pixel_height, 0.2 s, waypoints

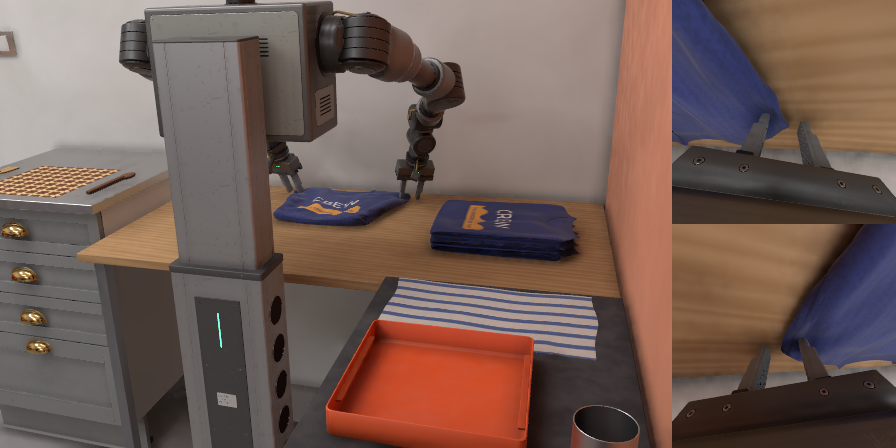R 209 609 2000, -12 92 37, -99 -9 -10, 40. L -159 610 2116, 29 93 24, -75 7 66, 40. Base. Camera 628, -1 33 94, 100 4 0

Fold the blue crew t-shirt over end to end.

R408194018500500500490 L294188017500500500490 B500500500
